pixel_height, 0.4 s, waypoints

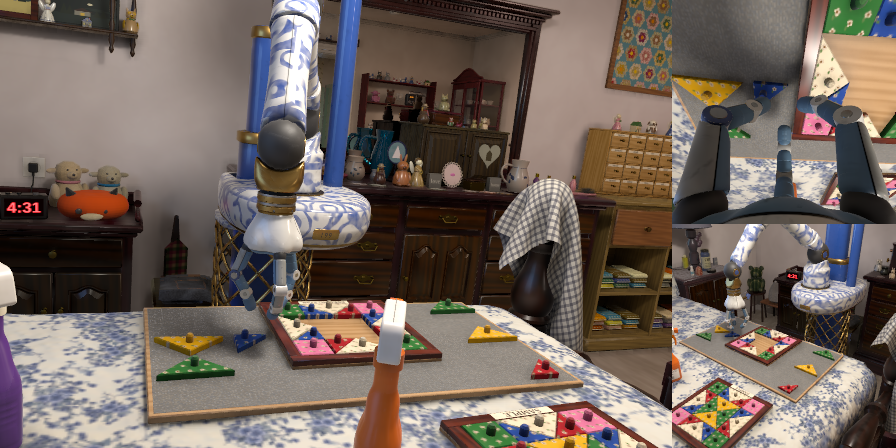R -76 311 857, 0 100 -1, 99 0 -13, 36, tips 0 -26 147, 22 13 146, -22 13 146. Base. Camera 388, 2 20 98, 99 -10 0

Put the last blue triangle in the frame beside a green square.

R245311063500539500501t500500500i500500500m500500500 B500500500
